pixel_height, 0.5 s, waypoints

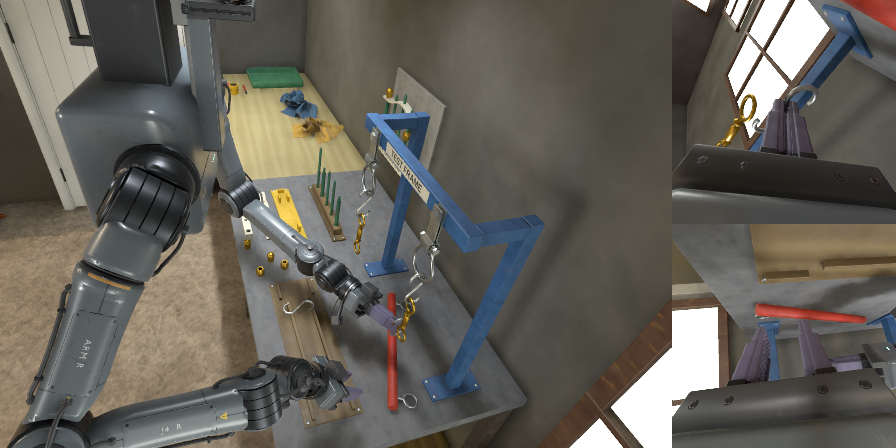R 109 839 484, 62 70 35, -50 0 87, 36. L 215 800 624, 74 4 -68, 61 41 68, 4. Base. Camera 941, 6 63 78, 100 -9 0

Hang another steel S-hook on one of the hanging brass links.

R349384102 L405334141476501510496 B500500500
